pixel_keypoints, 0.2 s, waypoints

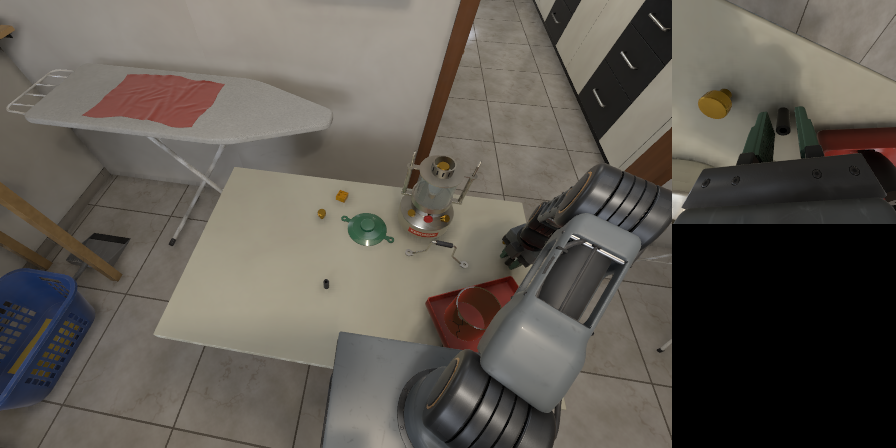R 498 99 880, 0 56 83, 37 77 -52, 28. Base. Camera 812, 0 -56 -83

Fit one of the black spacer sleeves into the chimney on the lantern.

R696517500671546492676555509 B500500500
